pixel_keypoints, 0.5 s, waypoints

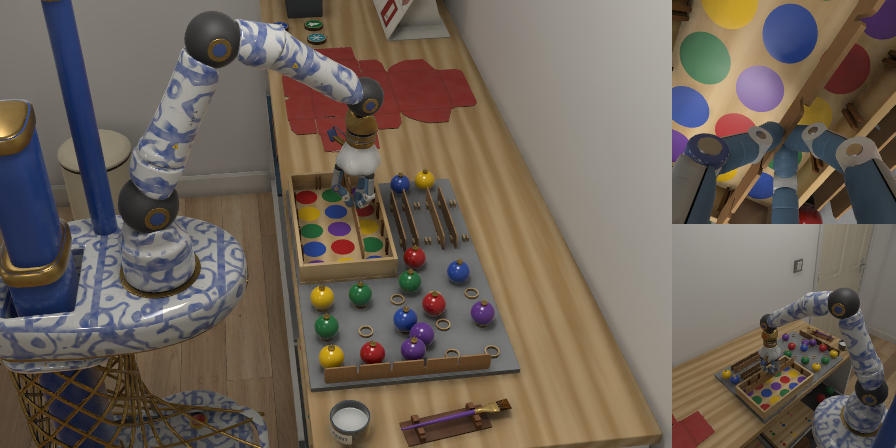R 39 -49 1811, -6 77 63, 99 -3 13, 0, tips 0 -9 147, 5 5 146, -7 5 145. Base. Camera 1191, 0 -78 -63

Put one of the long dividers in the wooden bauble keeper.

R522402505514472505520472505t500512494i490491492m509493494 B499500500
